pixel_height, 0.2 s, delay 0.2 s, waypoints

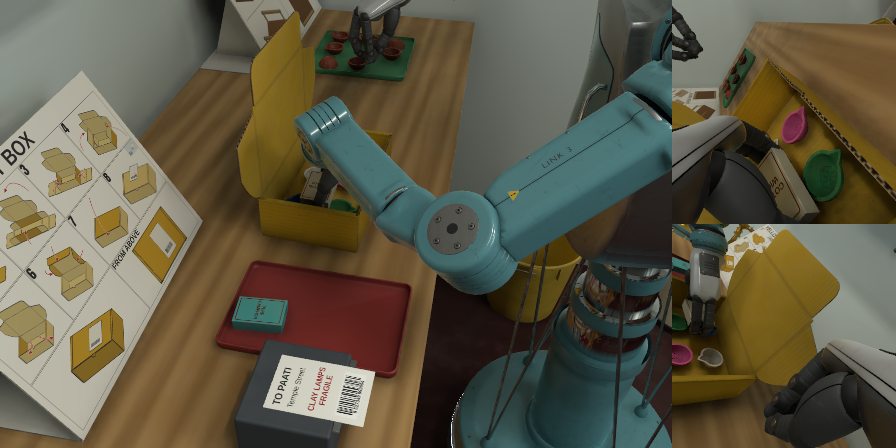R 61 526 1125, -16 98 -7, -90 -17 -40, 0, tips 14 39 124, 22 48 125, 4 49 125. L -21 657 873, -23 97 5, -22 -1 -98, 57, tips 15 -9 125, 21 -81 125, 4 -80 125. Base. Camera 700, 0 64 77, 100 0 0

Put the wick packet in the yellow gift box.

R368055174500498500500t500504499i501503500m500500500 L323203027494500498486t501486499i500510499m500501499 B500500500
